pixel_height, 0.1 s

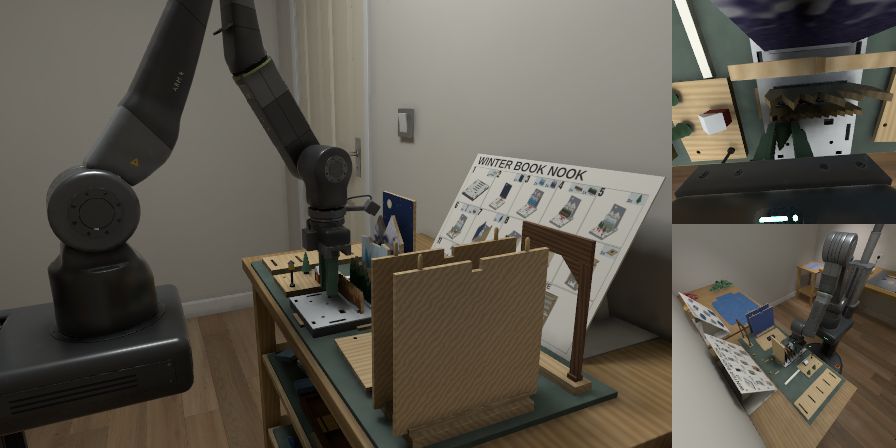R -23 327 822, -1 100 0, 37 0 -93, 21. Base. Camera 377, -1 24 97, 100 3 0

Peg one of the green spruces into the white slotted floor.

R328287046500500500479 B500500500
